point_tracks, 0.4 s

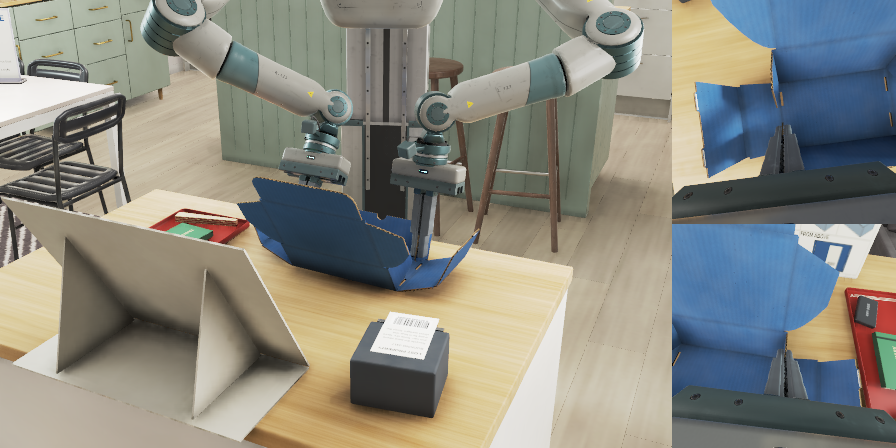R -78 23 1489, -27 95 -14, -87 -18 46, 2. L 156 48 1463, -9 97 23, -87 -19 45, 3. Base. Camera 674, -2 -92 -40
0: (311.0, 175.8, 1.505)
1: (298.9, 236.3, 1.484)
2: (289.1, 234.2, 1.494)
10: (425.7, 186.1, 1.436)
11: (412.8, 247.6, 1.468)
12: (423.9, 250.0, 1.458)
base: (0.000, 0.000, 0.000)

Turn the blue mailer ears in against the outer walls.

0: (325.0, 192.7, 1.569)
1: (304.1, 241.1, 1.508)
2: (295.2, 239.1, 1.518)
10: (416.5, 202.8, 1.413)
11: (411.6, 259.6, 1.471)
12: (421.4, 261.8, 1.462)
